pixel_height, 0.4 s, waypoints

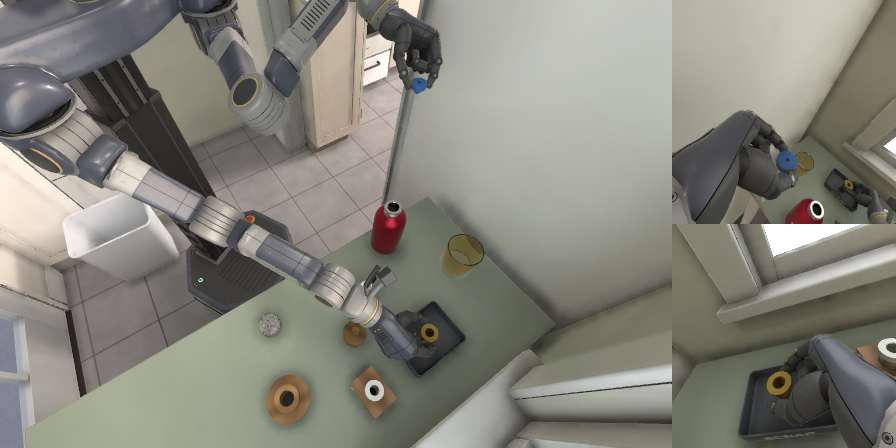R 185 679 151, 77 60 22, 25 2 -97, 20, tips 17 22 124, 16 70 125, 6 45 62, -10 43 56, -22 41 51. L 155 363 546, 6 60 -80, -100 0 -7, 13, tips 15 -27 124, 15 -65 125, 6 -45 63, -10 -43 56, -22 -42 51. Camera 736, -1 85 53, 100 1 0

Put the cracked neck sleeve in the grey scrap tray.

R426333056500500501514t499490500i500511500m500499506r500498503l501498503 L419080373500500500487t502480493i503520493m500500500r500500500l500500500
